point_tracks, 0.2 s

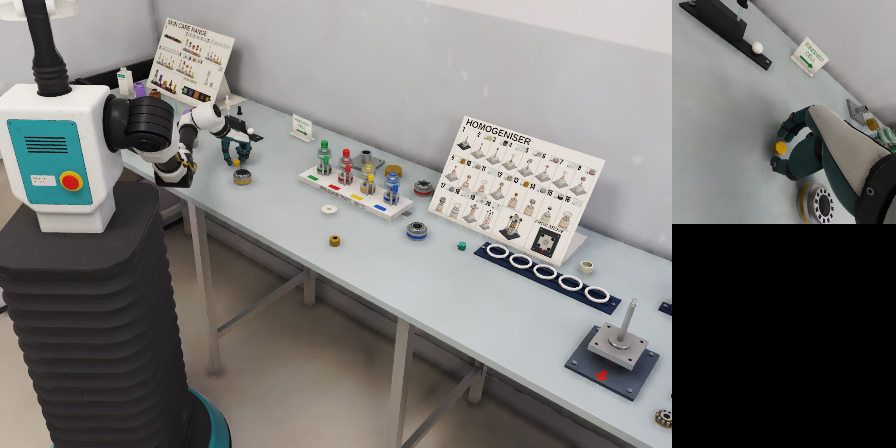R -335 -215 2126, -2 84 55, 71 -37 60, 32, tips 16 24 124, 23 71 125, 6 70 125, -10 40 66, -21 39 59. Base. Camera 1017, 2 -84 -55
0: (232.7, 125.7, 2.061)
1: (228.8, 161.1, 2.111)
2: (241.1, 156.3, 2.142)
3: (0.016, 0.024, 0.124)
4: (0.023, 0.071, 0.125)
5: (0.006, 0.070, 0.125)
6: (-0.010, 0.040, 0.066)
7: (-0.021, 0.039, 0.059)
base: (0.000, 0.000, 0.000)

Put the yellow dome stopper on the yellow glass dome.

0: (232.9, 126.8, 2.062)
1: (230.0, 161.7, 2.115)
2: (240.2, 157.7, 2.141)
3: (0.016, 0.032, 0.122)
4: (0.023, 0.066, 0.124)
5: (0.006, 0.066, 0.124)
6: (-0.010, 0.040, 0.064)
7: (-0.021, 0.040, 0.058)
